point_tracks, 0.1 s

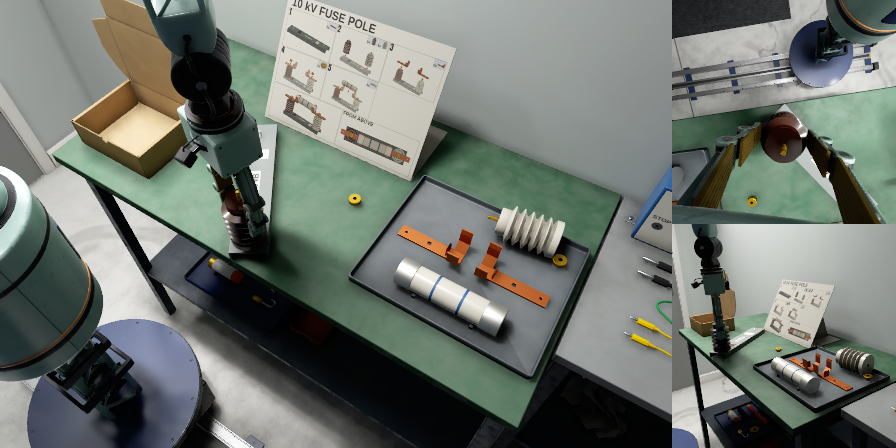R -183 -28 1037, 3 60 80, -64 -60 48, 88. Base. Camera 918, -3 -60 -80
0: (229.3, 166.2, 0.941)
1: (256.9, 225.4, 1.011)
2: (225.9, 192.7, 1.063)
base: (0.000, 0.000, 0.000)

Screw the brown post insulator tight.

0: (229.3, 166.2, 0.941)
1: (264.2, 218.9, 1.020)
2: (218.6, 198.6, 1.054)
